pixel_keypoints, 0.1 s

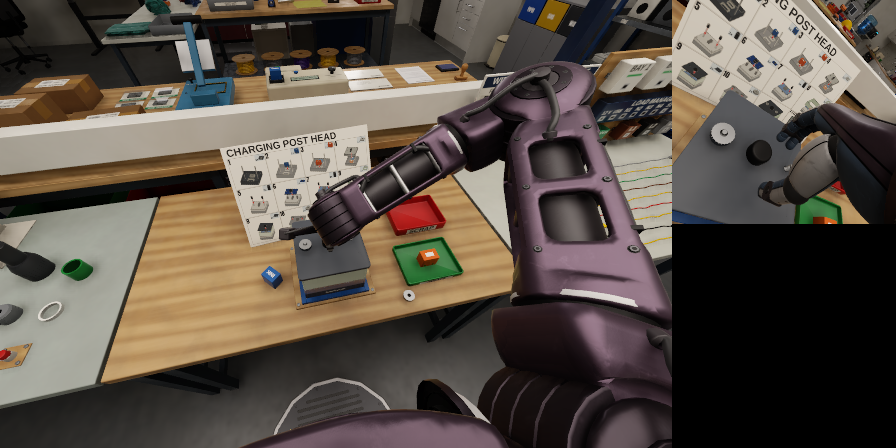R -13 26 539, 0 62 78, 0 -78 62, 47, tips 13 10 105, 20 69 106, 5 70 106, -8 34 55, -18 33 50. Base. Head -13 52. Camera 650, 0 -62 -78

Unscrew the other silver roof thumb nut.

R467453521469530514477492519t500500500i500500500m500500500r500500499l500500499 B500500500
